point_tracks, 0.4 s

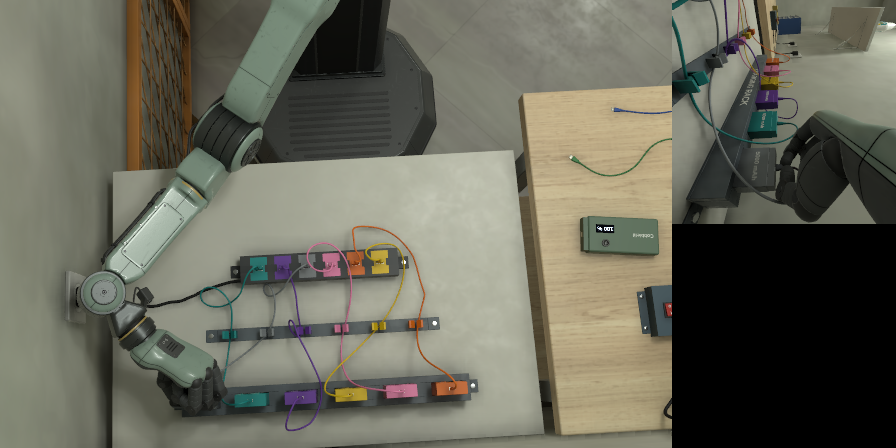R -238 320 1273, 9 91 41, 95 5 -31, 0, tips 19 48 127, 26 64 131, 8 54 76, -14 52 68. Base. Camera 2269, 0 -20 -98
0: (184.6, 351.0, 1.223)
1: (191.4, 408.5, 1.276)
2: (201.7, 410.0, 1.269)
3: (0.019, 0.048, 0.127)
4: (0.026, 0.064, 0.131)
5: (0.008, 0.054, 0.076)
6: (-0.014, 0.052, 0.068)
base: (0.000, 0.000, 0.000)

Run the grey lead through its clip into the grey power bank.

0: (184.9, 351.4, 1.229)
1: (191.3, 408.7, 1.281)
2: (201.8, 410.0, 1.276)
3: (0.025, 0.061, 0.121)
4: (0.028, 0.049, 0.121)
6: (-0.014, 0.051, 0.068)
